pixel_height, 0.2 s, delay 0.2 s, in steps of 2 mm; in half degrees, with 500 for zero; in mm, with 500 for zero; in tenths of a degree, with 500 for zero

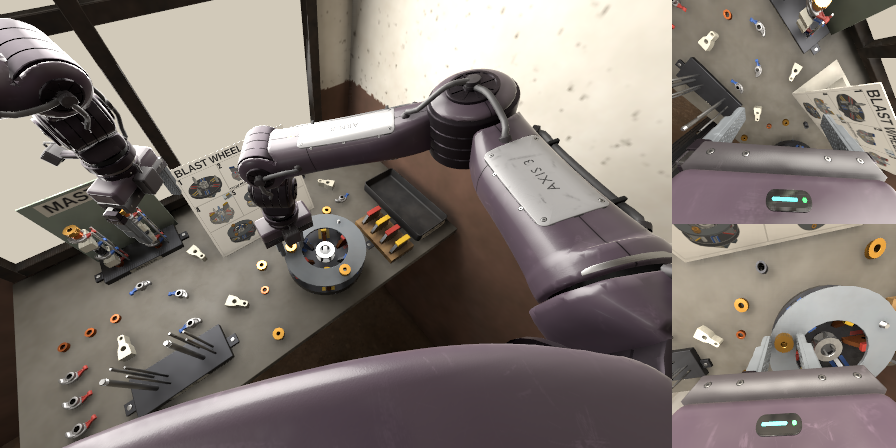R -107 572 324, 1 100 0, 85 -1 52, 36. L -345 429 319, 0 100 0, 14 0 99, 110. Base. Camera 1479, 0 83 56, 100 0 0

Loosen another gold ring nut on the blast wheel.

R290245453500500500464 L159211525 B500500500
